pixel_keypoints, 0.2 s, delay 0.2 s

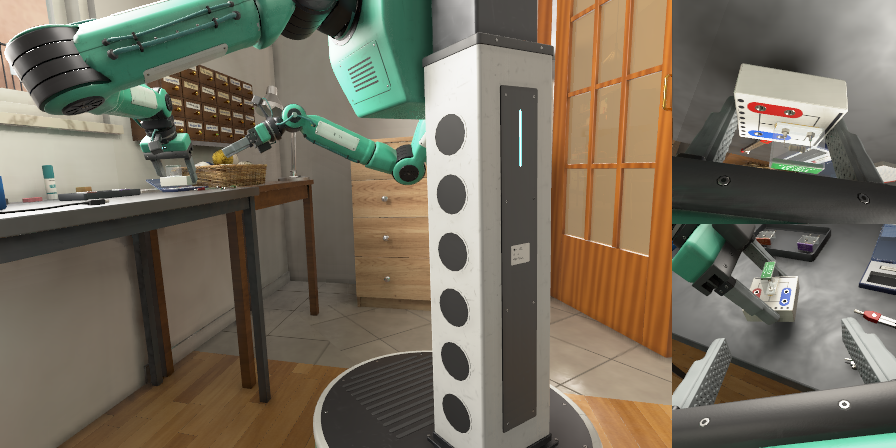R -302 -202 1057, -86 49 -14, -23 -13 96, 92. L -426 -125 1022, 4 76 65, -100 5 0, 70. Camera 806, -5 -99 -15

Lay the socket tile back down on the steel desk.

R430362500391390500393393500 L297375471310436483335433460
